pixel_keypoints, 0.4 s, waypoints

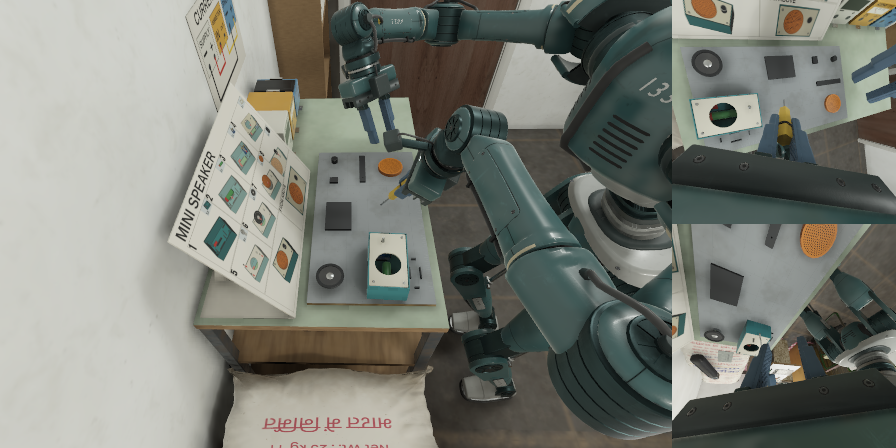R 96 -189 741, 32 84 43, 79 -49 36, 37. L 126 -68 657, -27 25 93, 40 -85 34, 16. Base. Camera 1489, -3 -62 -78

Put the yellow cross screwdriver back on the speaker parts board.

R528308422 L605414506564433496566449513 B500500500
